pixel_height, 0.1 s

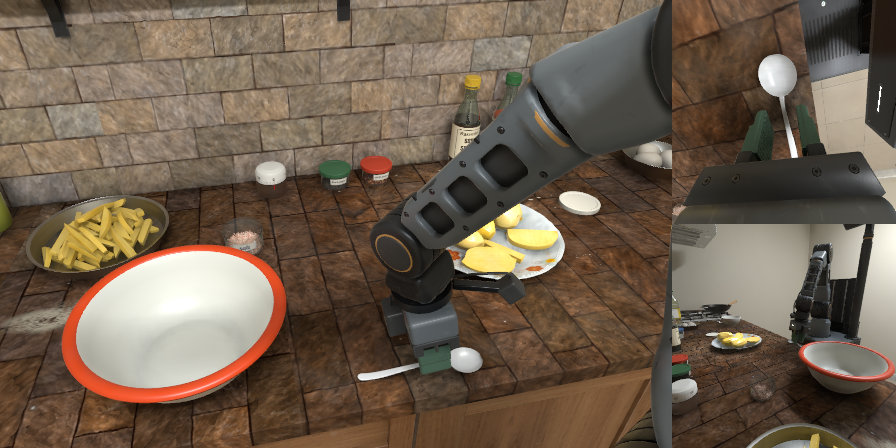R 114 487 426, 19 98 3, 13 0 -99, 31. Camera 526, -1 57 82, 100 1 0

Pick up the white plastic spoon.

R428352033
